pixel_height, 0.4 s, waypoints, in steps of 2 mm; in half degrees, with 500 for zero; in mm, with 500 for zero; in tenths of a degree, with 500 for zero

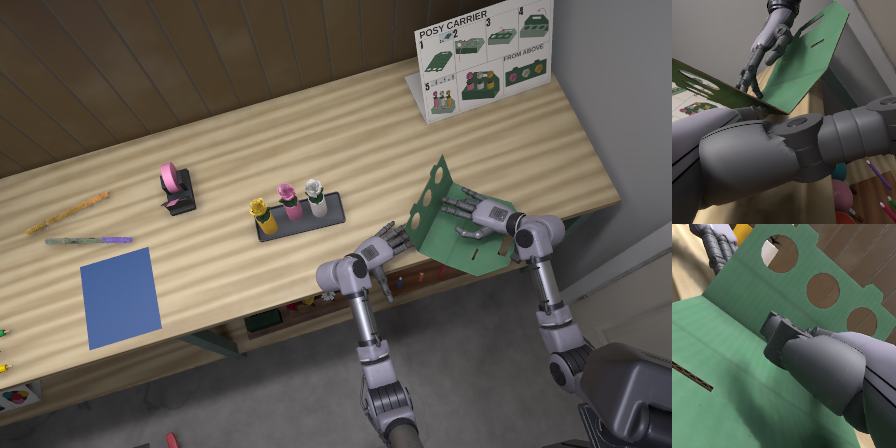R 269 1353 476, -26 95 18, -81 -32 49, 44, tips 64 89 68, 30 143 97, 5 154 102, -16 105 122, -45 124 83. L 35 1372 391, 21 96 21, -79 29 -54, 96, tips 118 1 52, 30 -143 98, 5 -150 106, -20 -145 97, -45 -123 84. Base. Camera 2144, -7 94 34, 100 8 0

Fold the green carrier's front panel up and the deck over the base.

R458224392497487498500t499499500i500501499m500500500r501492502l499501499 L389271386499494500500t500501500i503499499m500498496r500500500l500500500 B500500500
